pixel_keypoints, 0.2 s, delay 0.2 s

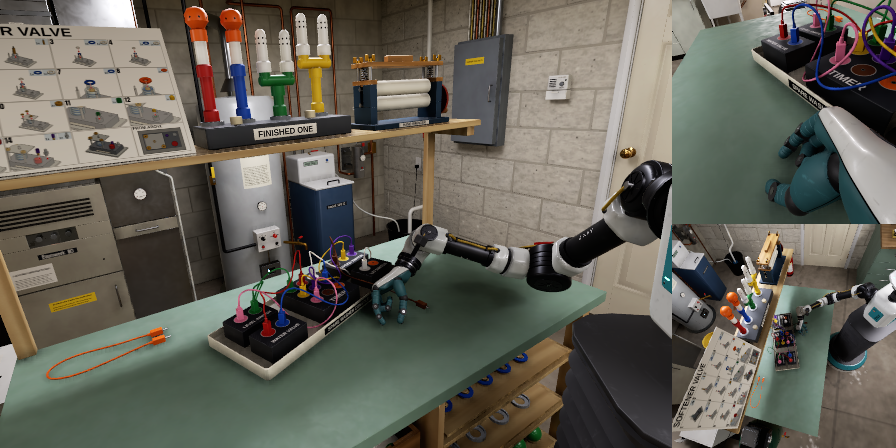R 136 234 937, 7 91 -42, -100 7 -2, 16, tips 15 25 124, 15 68 126, 7 44 74, -10 40 66, -22 39 59. Base. Camera 547, -6 -94 -32

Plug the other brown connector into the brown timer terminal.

R548558500560626501548628501t500500501i500500500m500500500r500500500l500499500 B500500500
